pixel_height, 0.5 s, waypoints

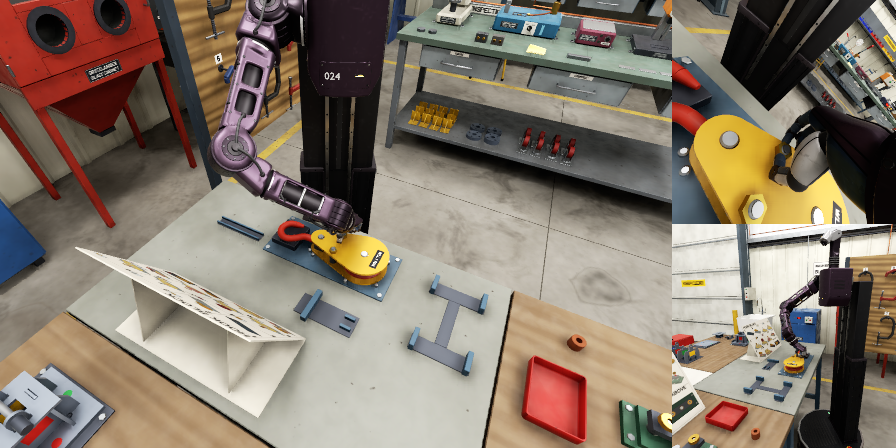R 36 727 674, 0 100 0, 38 0 93, 7, tips 15 25 90, 15 52 91, 6 37 53, -8 35 48, -18 35 43. Base. Camera 787, 1 71 71, 100 -2 0

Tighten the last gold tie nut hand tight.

R342236060500635499493t501511495i502489495m500500499r500500500l500500500 B500499501
